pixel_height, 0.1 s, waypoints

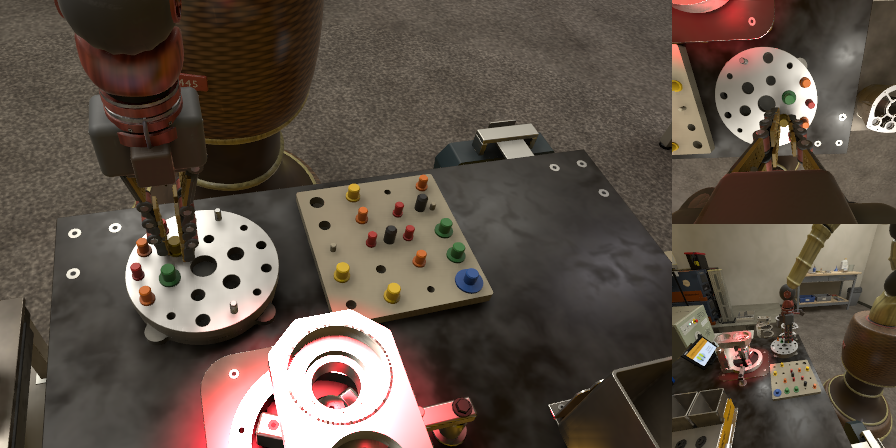R -137 491 384, 0 100 0, -97 0 -26, 13. Base. Camera 547, 6 76 65, 100 -8 0

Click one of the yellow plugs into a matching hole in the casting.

R171236058500501500508 B500501500
